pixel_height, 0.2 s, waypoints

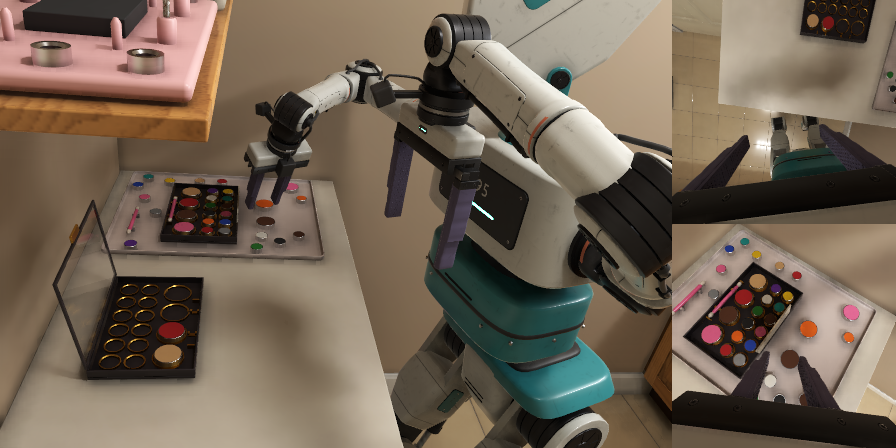R -95 605 1163, -21 92 32, 84 0 55, 53. L 158 390 699, 0 100 0, -40 0 92, 128. Base. Camera 683, 6 49 87, 99 -11 0

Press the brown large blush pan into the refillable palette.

R265205053501505500500 L416231293500500500500 B500500500
